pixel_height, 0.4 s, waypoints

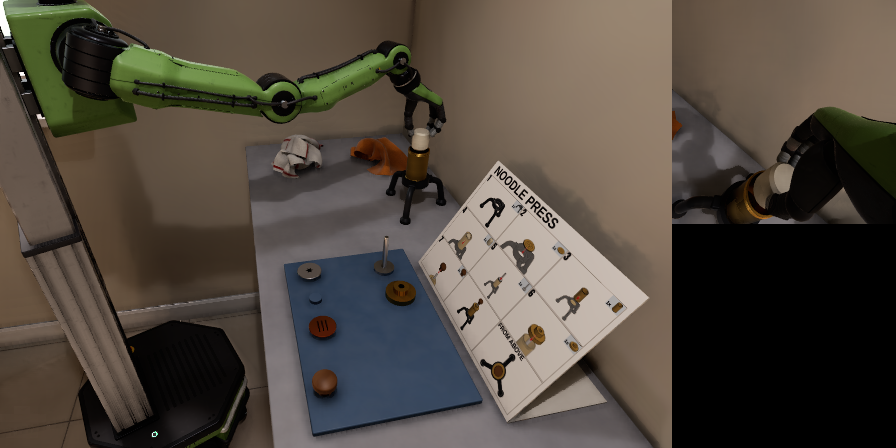R 225 470 1085, 0 100 -3, 94 0 34, 37, tips 15 20 124, 21 70 125, 4 73 125, -12 67 122. Base. Camera 701, 0 58 81, 100 0 0

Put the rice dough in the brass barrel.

R419137209500500500486t500507499i500497499m499497499r500501500 B500500500
